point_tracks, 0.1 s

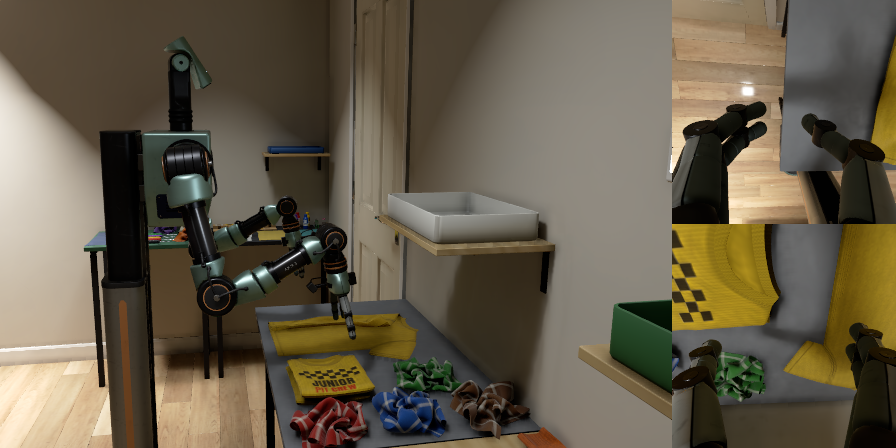R 25 261 1568, 16 96 22, -21 -19 96, 126, tips 0 -75 146, 12 74 147, -12 74 147. L -125 167 2071, 18 97 15, 20 11 -97, 35, tips 0 27 145, 12 -26 146, -12 -25 146. Base. Camera 1413, 1 -98 -18
0: (337.3, 279.3, 1.542)
1: (351.1, 332.3, 1.498)
2: (338.5, 313.1, 1.639)
3: (0.000, -0.075, 0.146)
4: (0.012, 0.074, 0.147)
5: (-0.012, 0.074, 0.147)
10: (292.6, 237.5, 2.054)
11: (300.3, 272.5, 2.044)
12: (298.0, 269.5, 2.098)
13: (0.000, 0.027, 0.145)
14: (0.012, -0.026, 0.146)
15: (-0.012, -0.025, 0.146)
base: (0.000, 0.000, 0.000)

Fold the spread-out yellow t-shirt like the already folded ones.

0: (336.9, 279.1, 1.543)
1: (350.7, 332.0, 1.499)
2: (338.2, 312.9, 1.639)
10: (292.3, 237.5, 2.054)
11: (300.0, 272.5, 2.045)
12: (297.7, 269.5, 2.099)
base: (0.003, 0.045, -0.002)
